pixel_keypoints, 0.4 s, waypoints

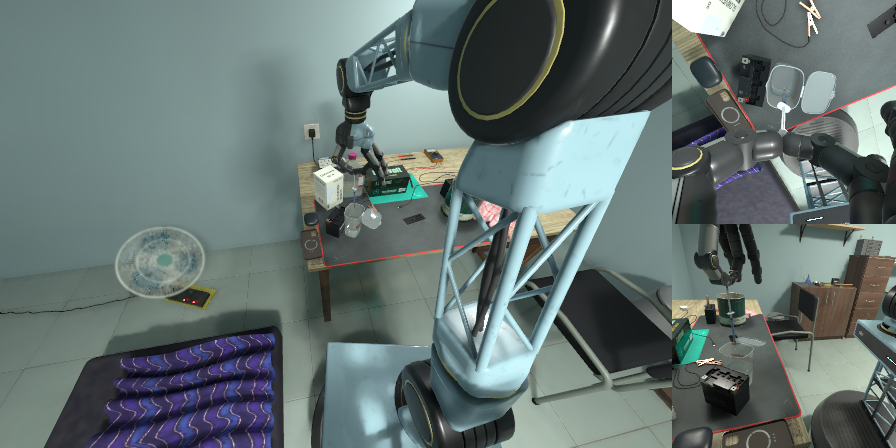R 62 -171 751, 5 68 73, 96 18 -23, 0, tips 0 -12 158, 30 99 174, 0 7 160, -30 98 174. Base. Head 2 48. Camera 1496, 0 -67 -74

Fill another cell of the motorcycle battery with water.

R509364509505415506510415512t500505497i500496502m500492496r500497501 B500500500 E500500
